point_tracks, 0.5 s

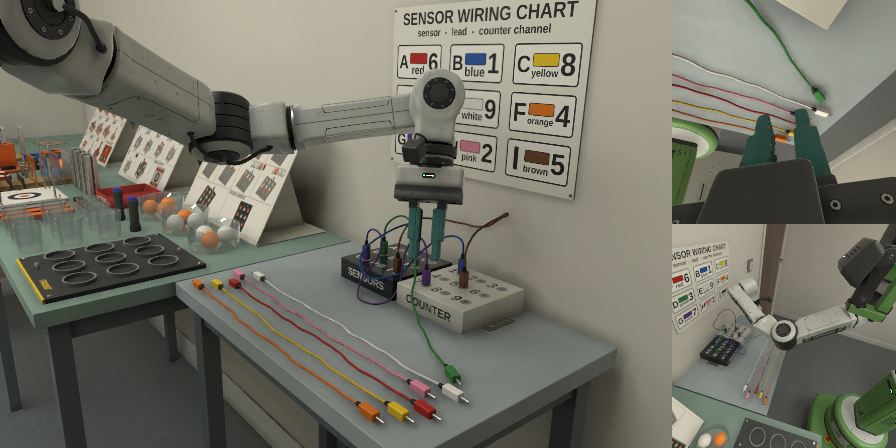R 128 40 848, -8 100 -5, 97 7 -25, 21. Base. Camera 418, 0 -96 -28
0: (430.1, 168.5, 0.853)
1: (409.6, 249.7, 0.853)
2: (438.0, 252.0, 0.843)
base: (0.000, 0.000, 0.000)

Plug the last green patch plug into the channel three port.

0: (424.6, 231.8, 0.849)
1: (428.3, 308.6, 0.782)
2: (457.6, 306.5, 0.788)
